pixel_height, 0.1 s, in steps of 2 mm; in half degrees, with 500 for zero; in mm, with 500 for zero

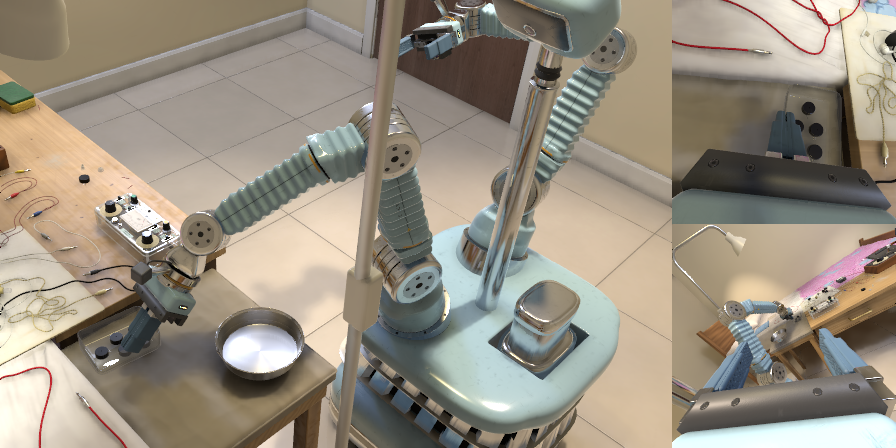R 205 679 1462, -66 7 -75, -67 39 63, 94. L -270 935 844, -51 75 -41, -63 0 78, 0. Camera 1568, 4 62 79, 100 -7 0

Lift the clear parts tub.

R410051444500500500500 L132341318500500500499
